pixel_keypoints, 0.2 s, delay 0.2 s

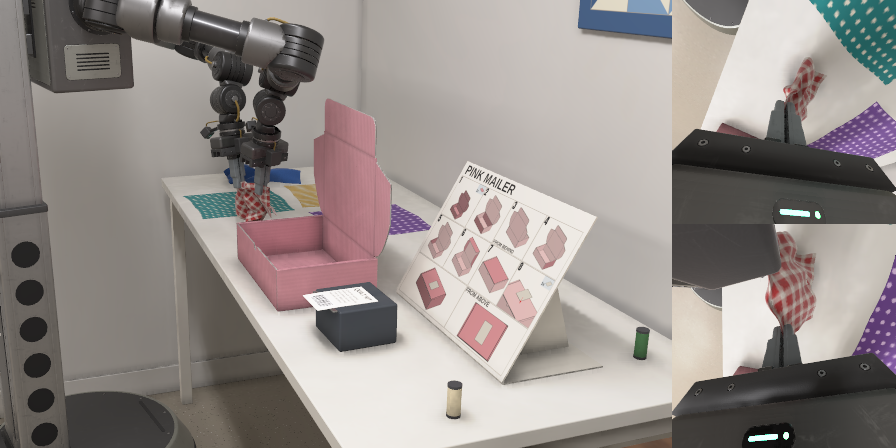R -183 -85 2052, -13 90 41, 72 -20 66, 2. L -243 -102 2113, 11 98 16, 72 -19 66, 3. Base. Camera 1412, 1 -96 -29

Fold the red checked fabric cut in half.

R428339492420410492430407494 L399328496410399497400401496 B500500500
